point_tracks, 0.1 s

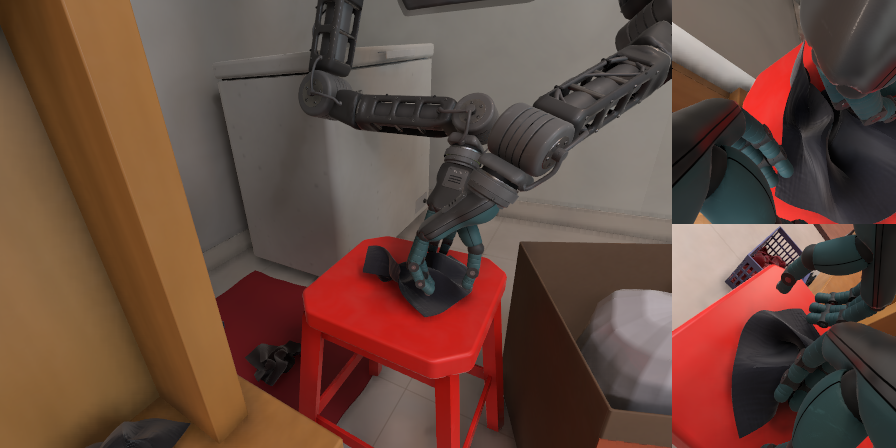R 199 32 648, -6 81 58, -47 49 -73, 38, tips 15 20 124, 21 73 125, 4 73 125, -12 74 122. L 167 85 525, 11 97 21, 95 -5 -29, 38, tips 15 -21 124, 21 -74 125, 4 -73 125, -12 -74 122. Base. Camera 819, -9 -90 -42
0: (460.4, 183.3, 0.578)
1: (446.7, 232.4, 0.669)
2: (438.9, 248.9, 0.627)
3: (0.015, 0.020, 0.124)
4: (0.021, 0.073, 0.125)
5: (0.004, 0.073, 0.125)
6: (-0.012, 0.074, 0.122)
10: (443.2, 200.8, 0.500)
11: (467.7, 280.0, 0.517)
12: (427.0, 280.0, 0.534)
13: (0.015, -0.021, 0.124)
14: (0.021, -0.074, 0.125)
15: (0.004, -0.073, 0.125)
16: (-0.012, -0.074, 0.122)
base: (0.000, 0.000, 0.000)

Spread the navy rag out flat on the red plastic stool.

0: (459.6, 195.5, 0.586)
1: (446.1, 242.4, 0.677)
2: (438.6, 259.6, 0.634)
5: (0.004, 0.074, 0.125)
10: (442.4, 214.9, 0.509)
11: (466.8, 292.2, 0.526)
12: (426.6, 292.0, 0.543)
13: (0.015, -0.020, 0.124)
15: (0.004, -0.074, 0.125)
